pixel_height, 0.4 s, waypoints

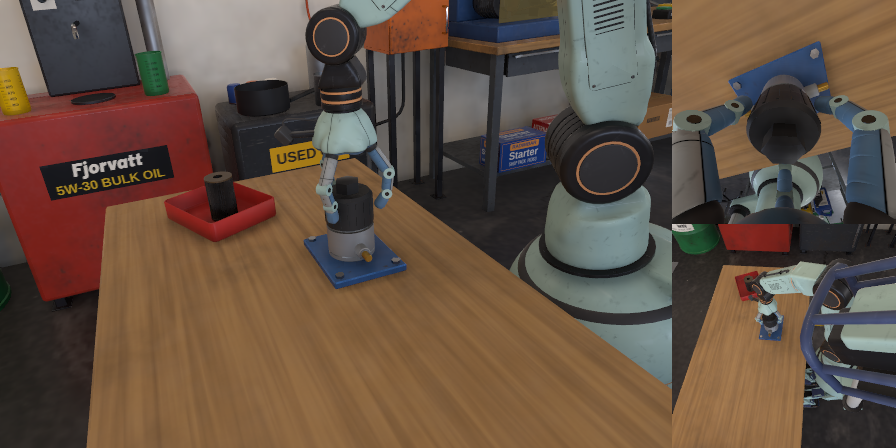R -4 327 743, 0 100 0, 51 0 86, 79, tips 0 -48 146, 41 23 146, -41 25 146. Base. Camera 427, -3 44 90, 100 8 0

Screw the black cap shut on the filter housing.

R348201100500397500506t500497500i504503500m497500500 B500500500
